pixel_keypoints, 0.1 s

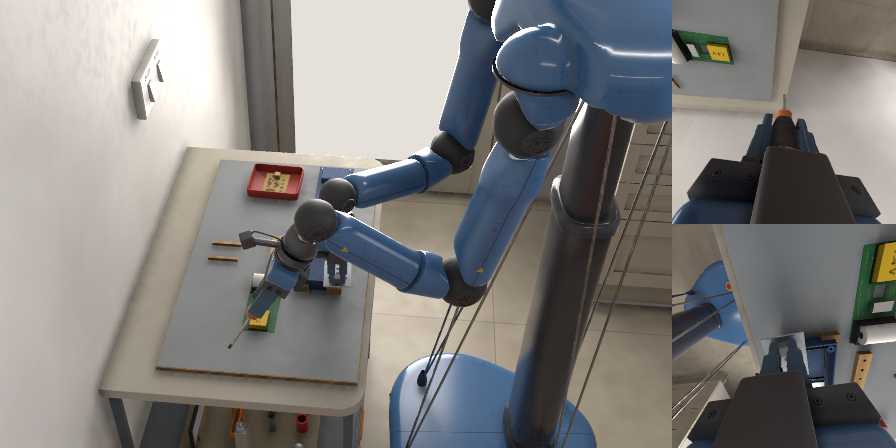R 3 112 1940, 0 75 67, -100 -3 3, 13. L -142 146 1658, -48 68 56, -12 58 -81, 33. Base. Camera 1468, 0 -74 -67

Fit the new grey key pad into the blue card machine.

R498512503503573502495570504 L452552500423620508424610492 B500500500
